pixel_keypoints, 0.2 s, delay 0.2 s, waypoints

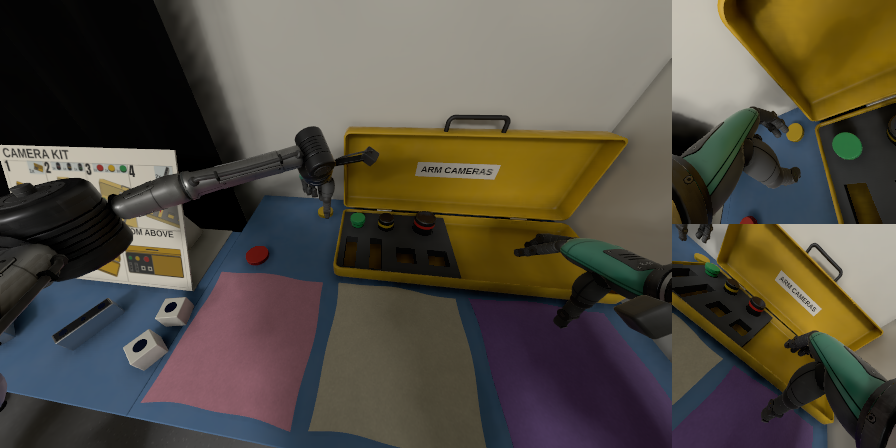R 342 98 373, 1 56 83, -3 -83 56, 96, tips 15 -12 123, 21 106 124, 4 106 125, -13 107 122, -28 104 102. L -27 -51 586, 3 73 69, 13 68 -72, 58, tips 15 -10 124, 24 -83 126, 6 -84 125, -10 -40 66, -21 -39 59. Base. Head 8 30. Camera 1207, -3 -73 -69

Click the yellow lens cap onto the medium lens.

R776536500723642500685540500t500500500i500500500r500500500 L481404559486479549484450553t500500500i500500500m500500500r500500500l500500499 B500500500 E500500
